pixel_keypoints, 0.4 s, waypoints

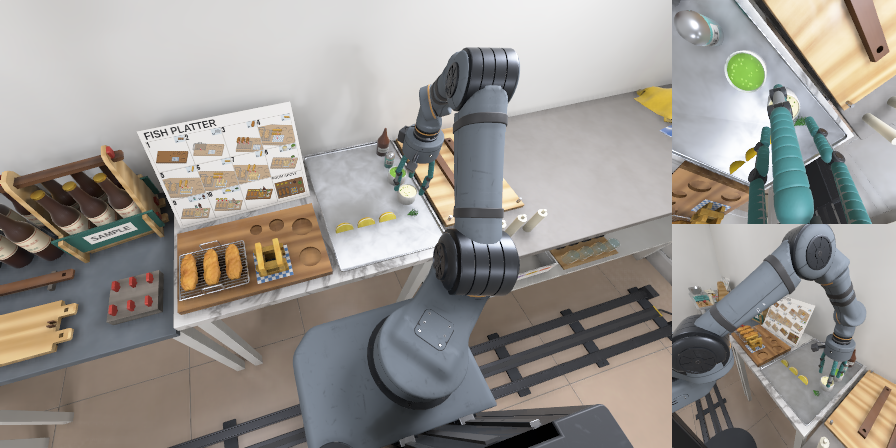R 235 -126 953, 0 55 84, 96 -23 15, 73. Base. Camera 802, 0 -55 -84

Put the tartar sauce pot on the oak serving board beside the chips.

R578413537
